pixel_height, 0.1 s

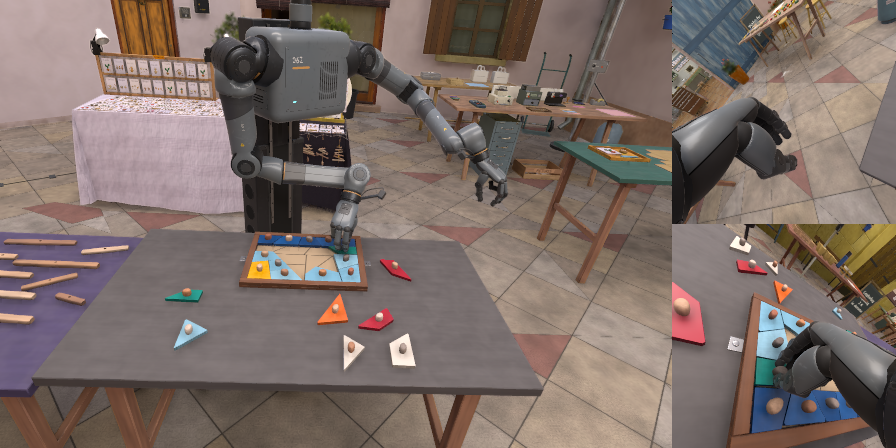R 68 637 1000, 0 100 0, -40 0 -92, 8, tips 16 34 124, 25 58 125, 6 58 124, -14 43 56. L 548 523 1156, 1 100 -1, -85 1 53, 27, tips 17 -25 123, 25 -68 125, 6 -69 125, -13 -40 67. Base. Camera 674, 3 49 87, 100 -6 0

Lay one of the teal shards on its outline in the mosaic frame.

R345245033500500500492t503517495i499489496m500494497r500500500 Lt500500500i500499500m500499500r500500499 B500500500
